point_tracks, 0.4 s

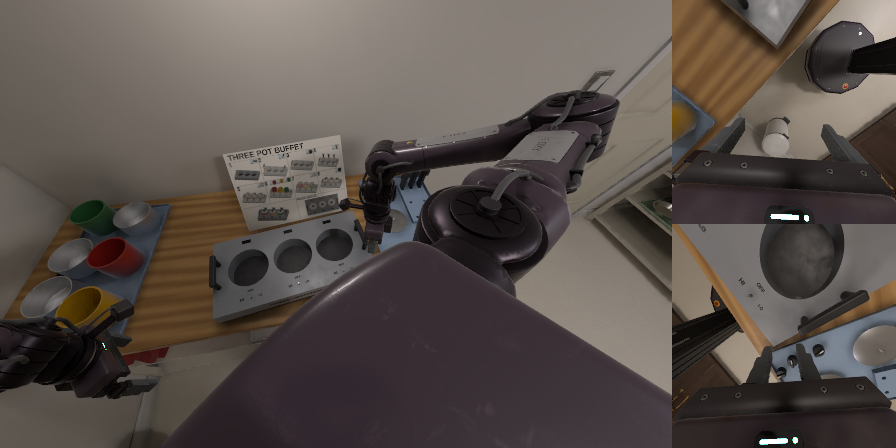R 111 61 686, 4 68 74, 21 -73 66, 34. L -416 287 464, 0 57 82, 76 53 -37, 110. Base. Head -49 55. Camera 761, 0 -57 -82
0: (374.9, 215.6, 0.598)
1: (370.4, 250.1, 0.669)
2: (372.2, 236.3, 0.704)
10: (79.7, 357.4, 0.366)
11: (148.7, 386.6, 0.441)
12: (121.3, 339.0, 0.488)
base: (0.000, 0.000, 0.000)
head: (-0.861, 0.962)

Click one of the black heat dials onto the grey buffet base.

0: (383.4, 224.0, 0.597)
1: (381.9, 254.8, 0.675)
2: (374.4, 243.7, 0.702)
10: (79.8, 357.3, 0.366)
11: (148.7, 386.5, 0.441)
12: (121.4, 339.0, 0.489)
